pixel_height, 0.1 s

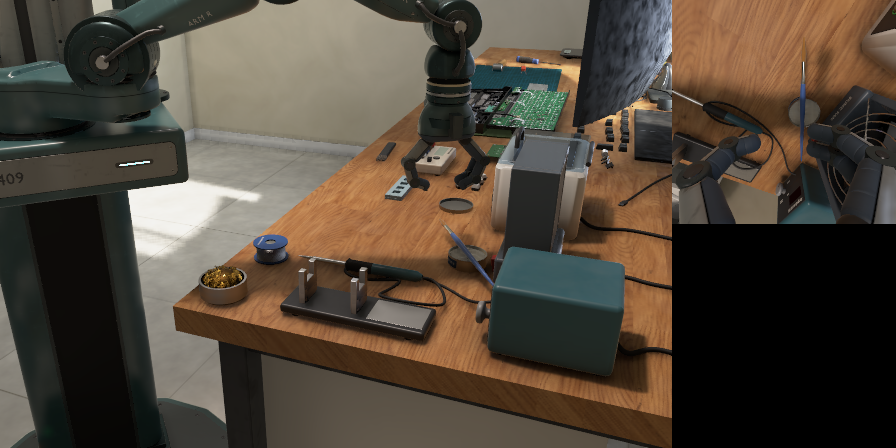R 150 333 882, 1 100 0, 98 0 19, 40, tips 0 -28 109, 10 27 109, -10 26 109. Camera 446, 0 40 92, 100 1 0

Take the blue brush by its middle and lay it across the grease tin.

R440183118500500501501t500500499i500500500m500500500
